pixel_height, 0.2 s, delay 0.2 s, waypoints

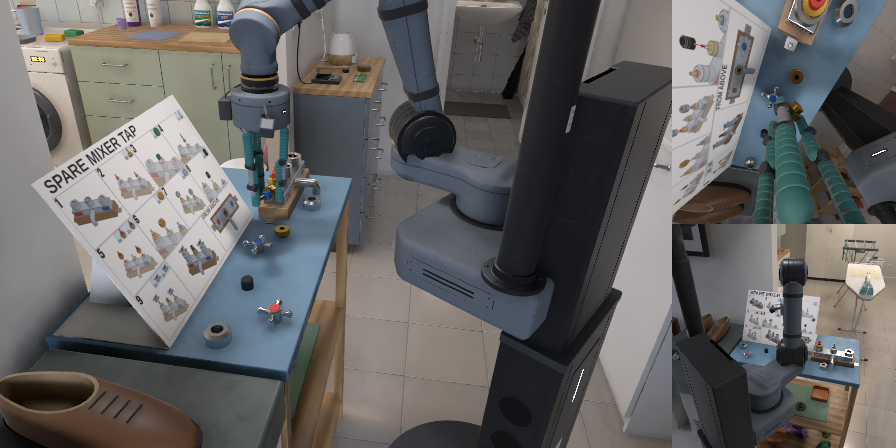R -126 442 884, -1 100 -1, 56 1 83, 37. Base. Camera 563, 1 50 87, 100 -2 0

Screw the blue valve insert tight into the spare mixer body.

R272171140493550508497 B500500500
